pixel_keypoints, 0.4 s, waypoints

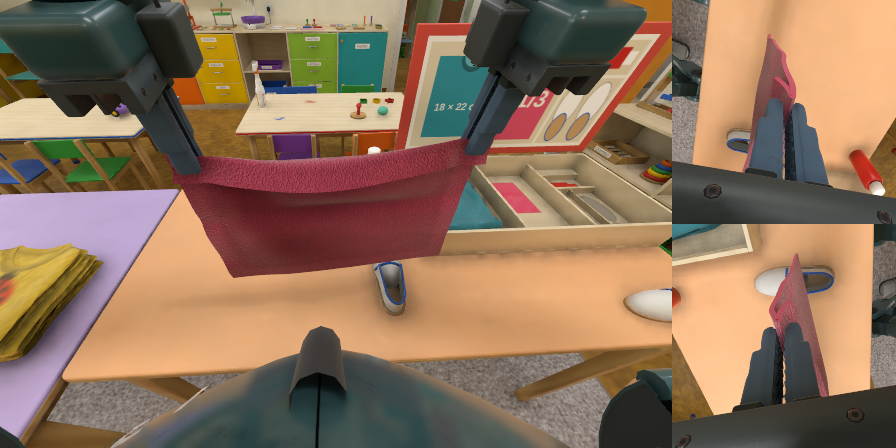R 154 -93 267, -2 60 80, 10 80 -59, 4. L -147 -66 241, -1 60 80, -11 -79 60, 4. Base. Head -3 45. Camera 446, 0 -71 -71

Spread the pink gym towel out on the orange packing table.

R720152497634366494643381504 L257154496355390493349409504 B495559500 E501500
